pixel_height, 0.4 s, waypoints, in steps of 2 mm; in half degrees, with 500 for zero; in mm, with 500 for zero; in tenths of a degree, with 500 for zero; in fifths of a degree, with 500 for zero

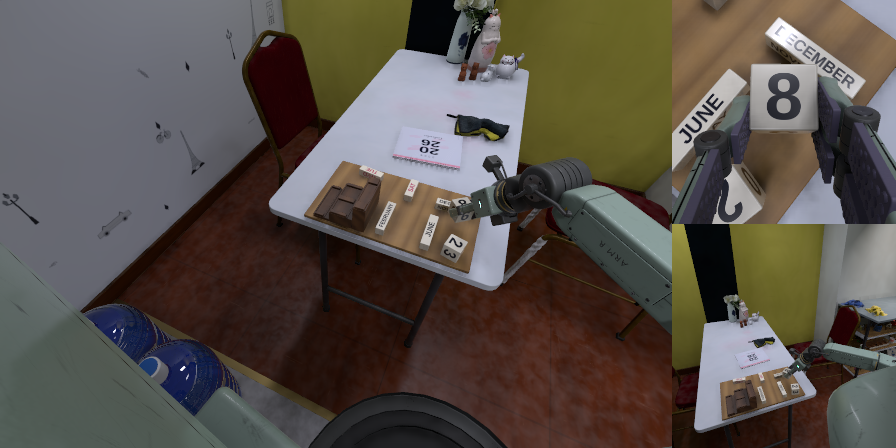R 297 518 495, -13 82 55, 97 0 24, 39. Base. Head 33 49. Camera 1325, 0 75 66, 100 0 0

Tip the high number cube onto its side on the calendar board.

R465209404489494483492 B500500500 E501500
